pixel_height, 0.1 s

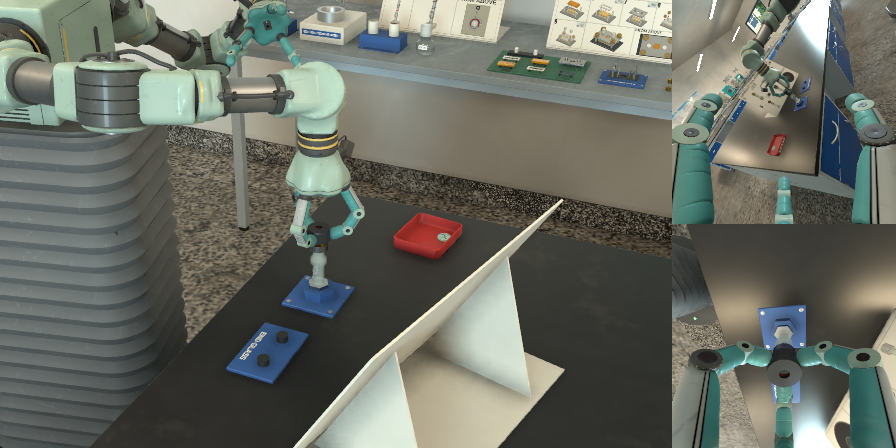R -24 671 1133, 0 100 0, 53 0 -85, 32, tips 0 -24 133, 21 12 134, -21 12 134. L -122 520 1591, 14 19 -97, -96 27 -9, 142, tips 0 82 147, 71 -41 147, -71 -41 147. Base. Camera 785, 0 50 87, 100 0 0

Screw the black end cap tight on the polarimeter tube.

R318236114500554500485t500503497i494497495m506496495 L271048265 B500500500
